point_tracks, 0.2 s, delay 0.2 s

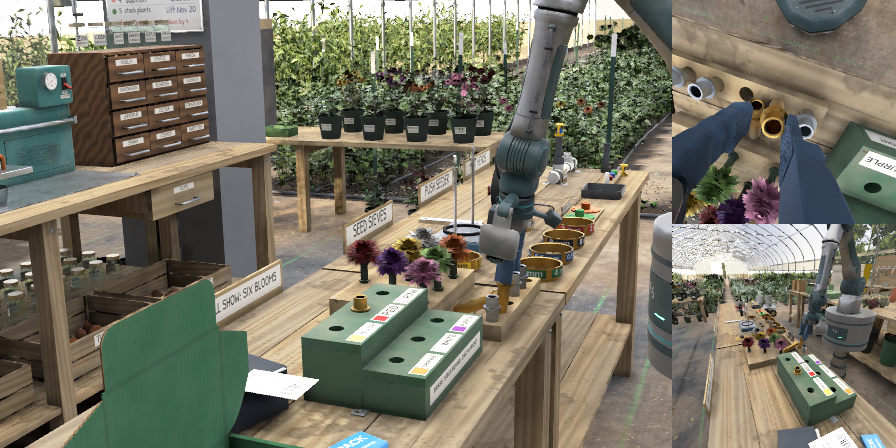R 322 99 1699, -5 90 44, -43 38 -82, 36. Base. Camera 613, -3 -97 -23
0: (512.3, 218.2, 1.647)
1: (507.4, 268.6, 1.722)
2: (499.5, 281.1, 1.676)
base: (0.000, 0.000, 0.000)

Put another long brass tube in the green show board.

0: (512.5, 218.2, 1.646)
1: (506.1, 270.7, 1.714)
2: (501.0, 278.7, 1.684)
